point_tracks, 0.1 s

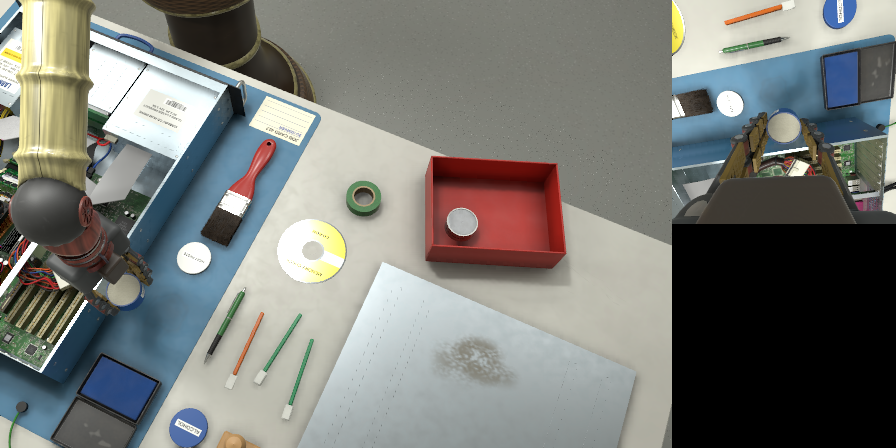R -324 99 978, -1 41 91, -54 77 -35, 52. Camera 1032, 2 -41 -91
0: (96.3, 259.6, 0.868)
1: (137.5, 269.4, 0.990)
2: (106.5, 307.4, 0.965)

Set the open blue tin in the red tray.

0: (96.2, 258.9, 0.867)
1: (136.7, 269.7, 0.988)
2: (107.0, 305.9, 0.964)
